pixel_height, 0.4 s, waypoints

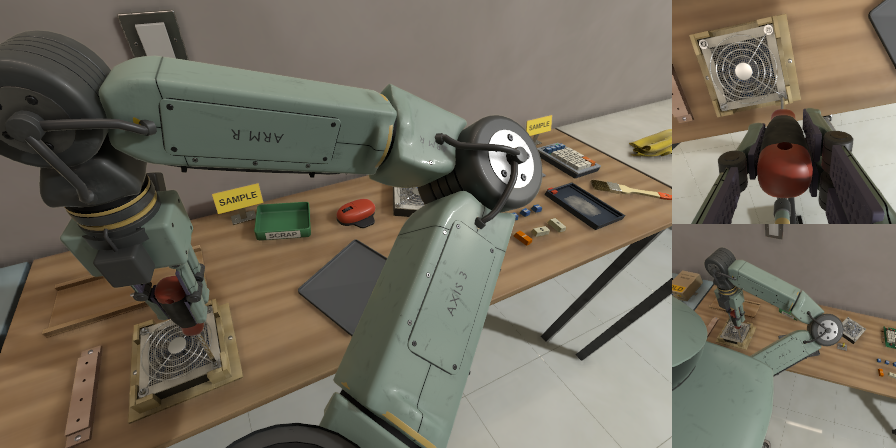R -188 329 204, 0 100 0, 98 0 20, 31. Base. Head -20 44. Camera 539, 0 70 72, 100 0 0

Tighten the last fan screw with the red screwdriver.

R176301210500389500491 B500500500
